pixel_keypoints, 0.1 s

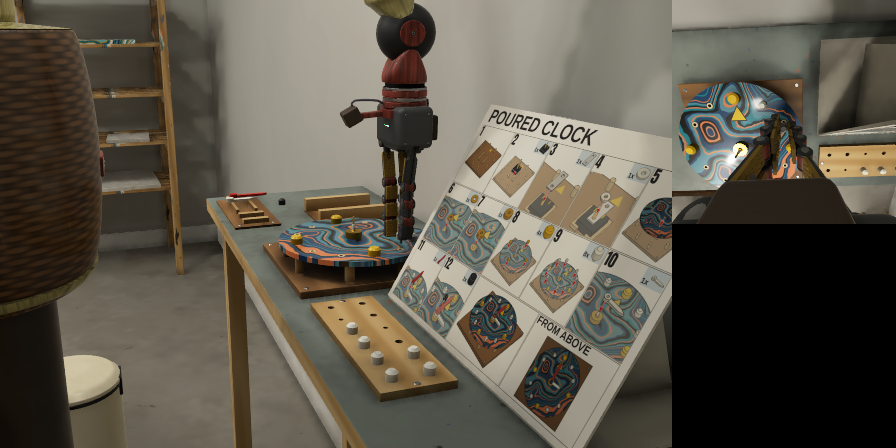R 98 2 1051, 0 96 27, 31 26 -91, 12. Base. Camera 369, -1 -96 -27

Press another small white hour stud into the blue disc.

R566387501561502496567507506 B500500500
